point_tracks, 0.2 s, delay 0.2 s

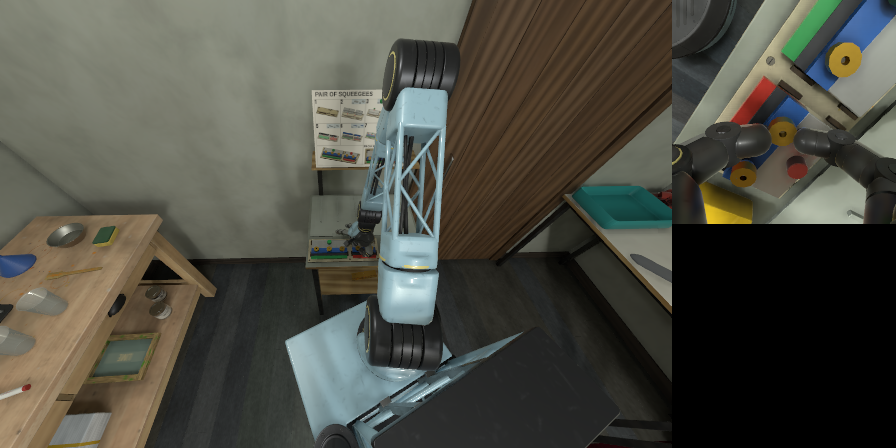R 104 111 1055, -7 56 83, -59 -69 42, 17, tips 0 -23 158, 30 121 160, 0 18 159, -30 122 160. Camera 936, 0 -63 -78
0: (361.3, 233.4, 0.955)
1: (359.7, 249.5, 1.047)
2: (354.7, 243.7, 1.063)
3: (0.000, -0.023, 0.158)
4: (0.030, 0.121, 0.160)
5: (0.000, 0.018, 0.159)
6: (-0.030, 0.122, 0.160)

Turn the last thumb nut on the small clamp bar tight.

0: (359.8, 233.8, 0.952)
1: (357.5, 248.6, 1.047)
2: (357.2, 244.5, 1.059)
3: (0.000, -0.019, 0.156)
4: (0.030, 0.114, 0.166)
5: (0.000, 0.011, 0.157)
6: (-0.030, 0.114, 0.165)
